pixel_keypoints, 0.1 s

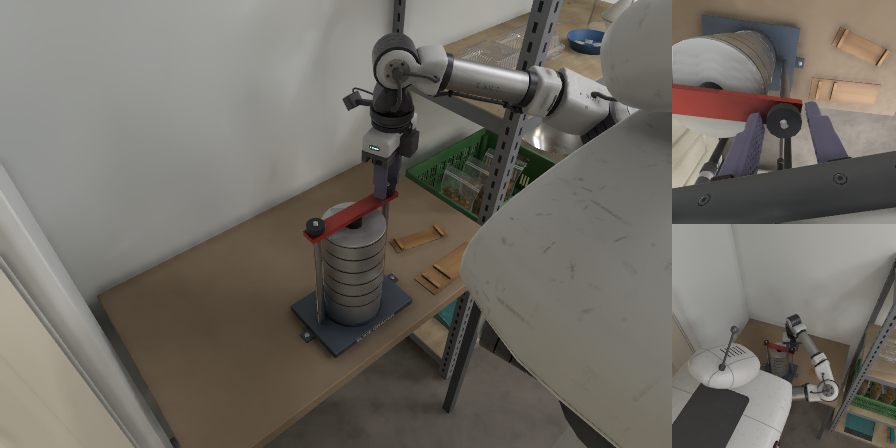R 90 -72 839, 2 74 67, 52 -58 63, 41. Base. Camera 809, -2 -73 -68

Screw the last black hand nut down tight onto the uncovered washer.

R554350500547443515552434485 B500500500
